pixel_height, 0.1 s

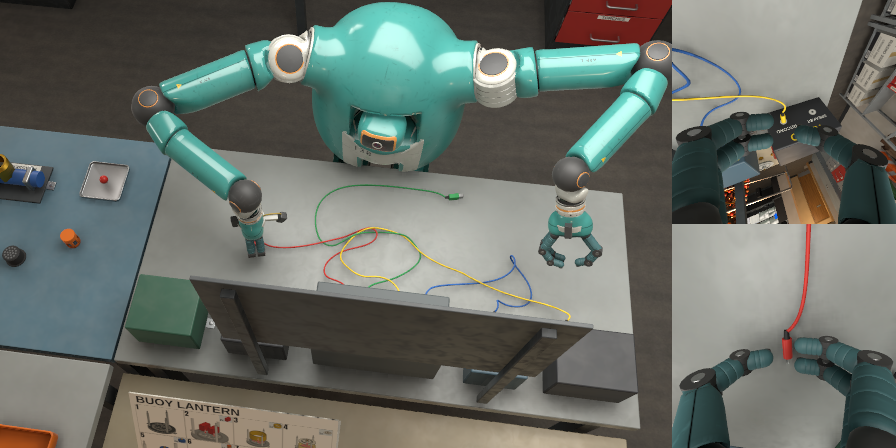R -207 1446 670, -2 100 2, 14 3 -99, 20, tips 0 -19 129, 12 18 130, -12 18 130. L 516 1328 551, 18 84 -50, 91 -34 -25, 20, tips 0 19 130, 12 -18 131, -12 -18 131. Base. Camera 1469, -1 90 44, 100 1 0

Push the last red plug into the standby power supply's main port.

R256239021500499500500t500500500i500500500m500500500 L569264141500500500501t500501500i500499500m500499500
